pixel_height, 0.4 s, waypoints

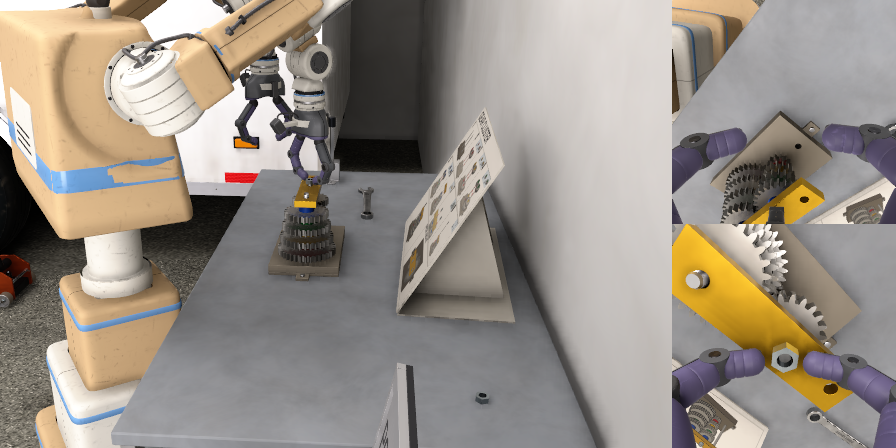R -47 425 1320, 1 100 0, -61 0 79, 24, tips 0 -21 130, 0 20 130. L -143 382 1455, 0 100 -1, 75 1 66, 48, tips 0 33 130, 0 -32 131. Base. Camera 562, 0 36 93, 100 -1 0

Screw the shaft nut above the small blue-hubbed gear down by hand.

R309182136500390500499t500500500i500499500 L266143180500500500499t500500500i500500500 B500500500
